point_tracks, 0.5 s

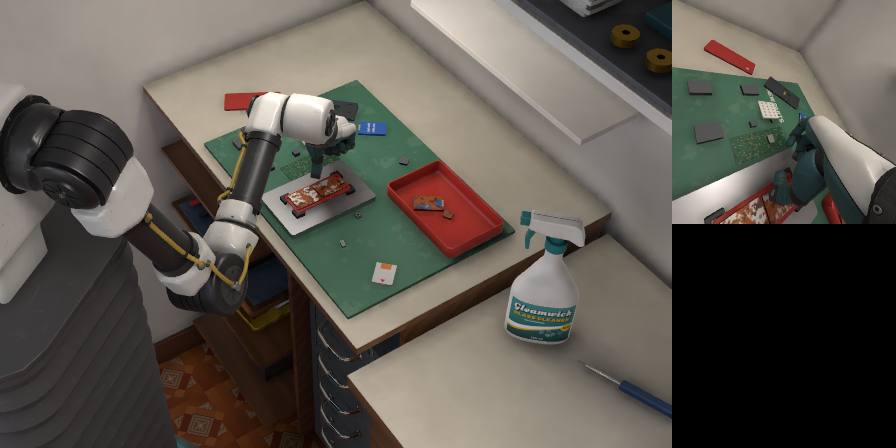R -22 -111 1805, 2 69 73, 28 -70 65, 23, tips 16 20 107, 17 73 107, 6 43 74, -10 40 66, -21 39 59. Base. Camera 2172, -1 -68 -73
0: (320.7, 111.2, 1.718)
1: (319.1, 169.9, 1.791)
2: (326.0, 154.3, 1.819)
3: (0.016, 0.020, 0.107)
4: (0.017, 0.073, 0.107)
5: (0.006, 0.043, 0.074)
6: (-0.010, 0.040, 0.066)
7: (-0.021, 0.039, 0.059)
base: (0.000, 0.000, 0.000)

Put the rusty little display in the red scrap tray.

0: (326.0, 124.7, 1.687)
1: (331.6, 183.4, 1.761)
2: (322.2, 167.8, 1.788)
3: (0.017, 0.020, 0.107)
